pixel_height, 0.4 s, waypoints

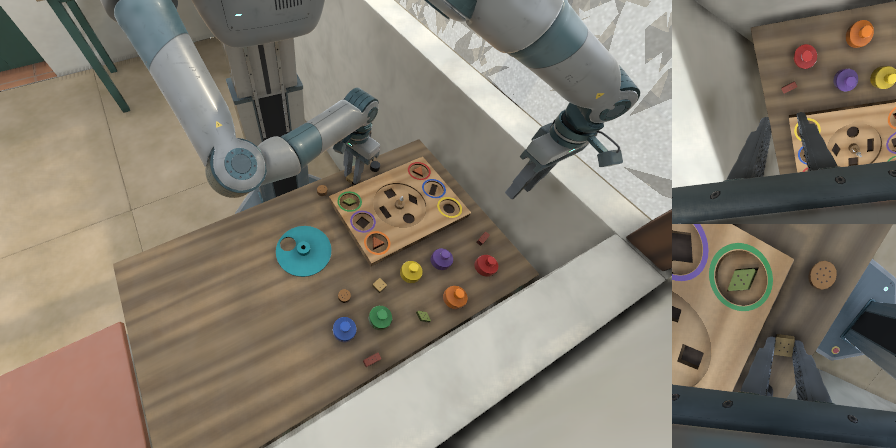R 74 782 622, 0 100 0, -73 0 69, 26. L 446 592 441, 0 100 0, -88 0 -47, 38. Base. Camera 804, 3 87 50, 100 -3 0

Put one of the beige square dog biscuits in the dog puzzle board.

R358176094500498500497 L519188212 B500500500
